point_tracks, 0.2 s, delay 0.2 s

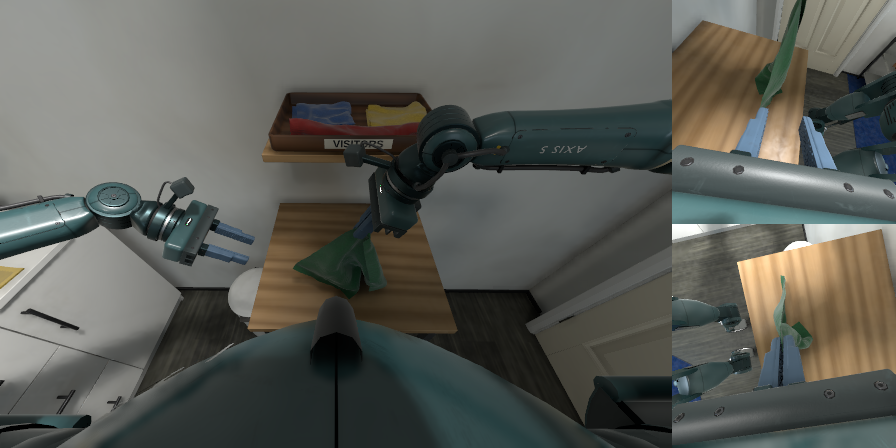R 46 12 422, -40 54 74, 2 -80 60, 2. L -185 50 453, 82 38 43, 1 74 -67, 39. Base. Head 0 48. Camera 596, 0 -67 -74
0: (398.8, 187.4, 0.333)
1: (360.0, 234.3, 0.415)
2: (359.4, 224.7, 0.428)
10: (177.1, 225.7, 0.402)
11: (239.7, 260.1, 0.433)
12: (247.3, 236.5, 0.473)
base: (0.000, 0.000, 0.000)
head: (0.001, 0.838)

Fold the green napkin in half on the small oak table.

0: (398.8, 158.2, 0.298)
1: (352.0, 217.0, 0.372)
2: (351.4, 207.0, 0.387)
10: (177.0, 225.7, 0.402)
11: (239.6, 260.1, 0.433)
12: (247.2, 236.5, 0.473)
head: (0.003, 0.836)
